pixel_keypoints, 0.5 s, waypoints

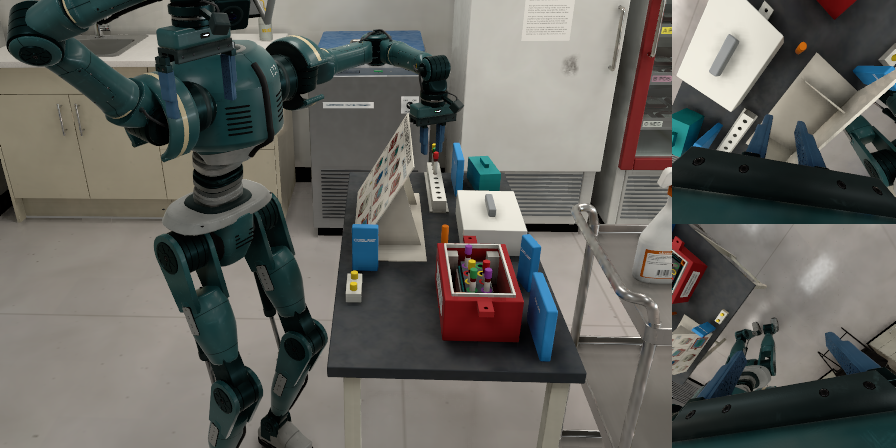R -215 -198 1064, 2 89 46, -62 37 -69, 110. L 249 -197 1723, 3 89 46, -93 18 -31, 32. Base. Camera 880, -2 -89 -46

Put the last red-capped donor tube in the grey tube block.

R358202500396302500335331500 L596301607586364605602360605 B500500500
